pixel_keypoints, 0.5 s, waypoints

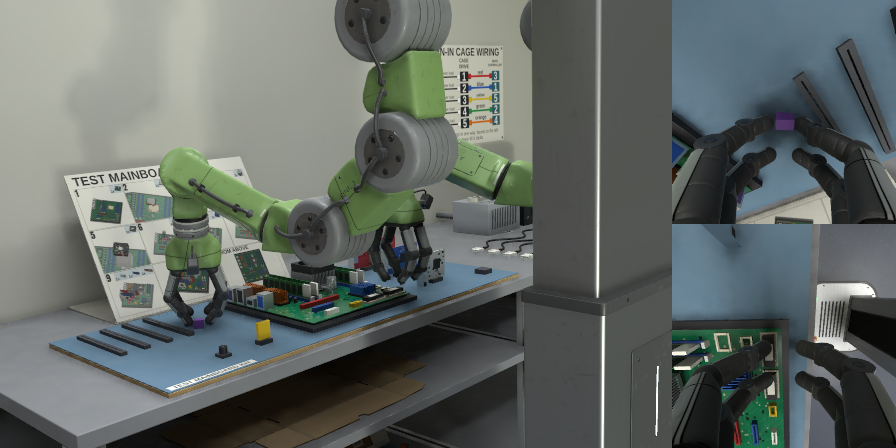R 116 89 1453, 4 99 16, 71 8 -70, 23, tips 19 -20 147, 18 19 147, -18 19 147, -18 -20 147. L -238 155 1390, 2 93 36, -99 7 -12, 20, tips 18 17 147, 18 -18 147, -18 -15 147, -18 17 147. Base. Camera 1258, -4 -99 -16

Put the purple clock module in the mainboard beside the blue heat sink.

R560474500t500501500i500500500m500500500r500500500 L357536500357631501369631499t500489496i500514495m500516494r500485495 B500500500
